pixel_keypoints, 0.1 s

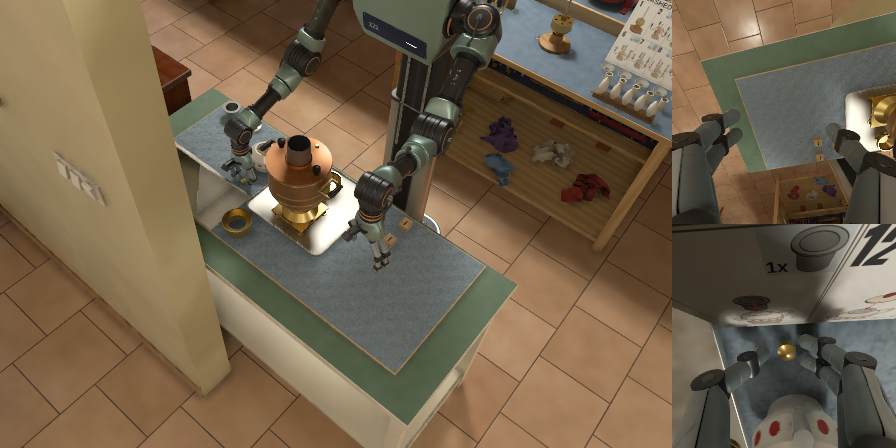R -325 -156 2162, -4 61 79, -76 -53 37, 32, tips 0 -25 146, 12 24 147, -12 24 147. L 77 68 1565, -4 61 79, -57 -66 49, 92, tips 0 55 145, 12 -55 146, -12 -54 147. Base. Camera 1664, 4 -61 -80

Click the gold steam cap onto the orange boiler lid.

R405398500414439499402426501t500500500i500499500m500500500 L533495500517517499541559501t500500500i500500500m500499500 B500500500
